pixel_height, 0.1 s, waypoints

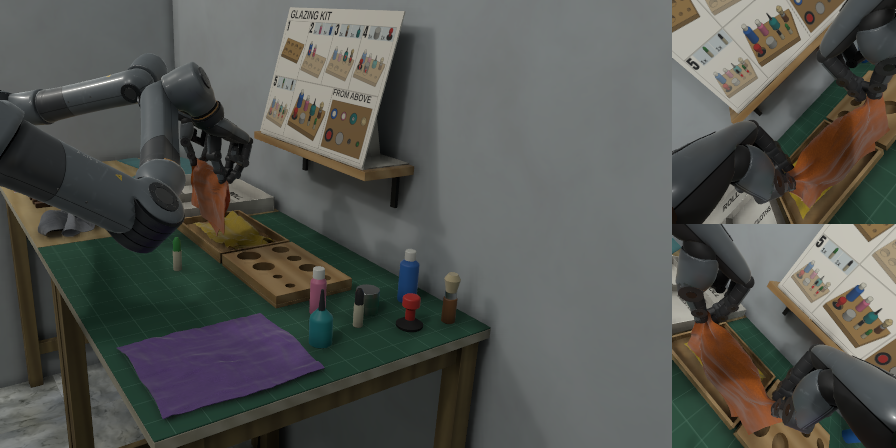R -214 332 1284, -1 100 -1, 69 1 72, 0, tips 17 33 123, 24 48 124, 6 44 123, -14 43 56. L -305 333 1425, 0 100 0, -93 0 -38, 0, tips 16 -36 124, 24 -52 125, 6 -51 126, -14 -43 56. Base. Camera 531, 1 32 95, 100 -5 0

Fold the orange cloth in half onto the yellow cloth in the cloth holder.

R224173201500500500500t505540480i498479489m500485490r500500500 L195159195502497498500t506459478i498521489m500522486r500500500
